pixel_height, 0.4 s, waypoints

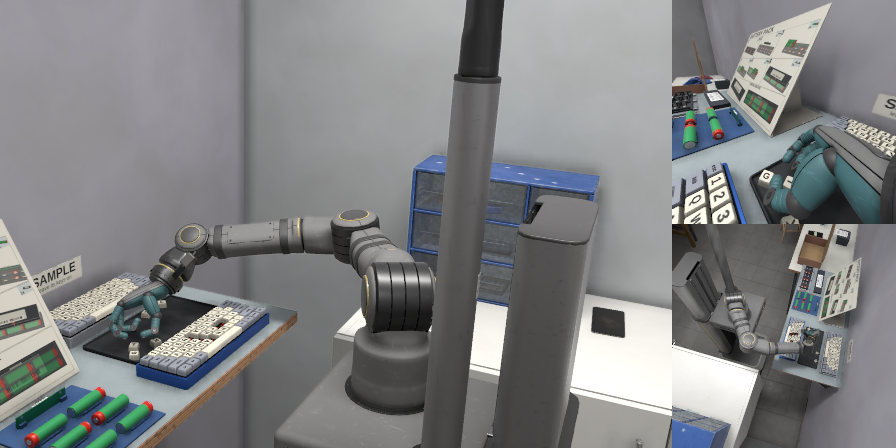R -331 606 1164, 12 73 -67, -98 0 -18, 10, tips 15 23 91, 14 56 92, 5 36 62. Base. Camera 635, 1 31 95, 100 -4 0

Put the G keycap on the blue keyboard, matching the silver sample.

R132353013500501500501t500501500i500499500m500500500 B500500500
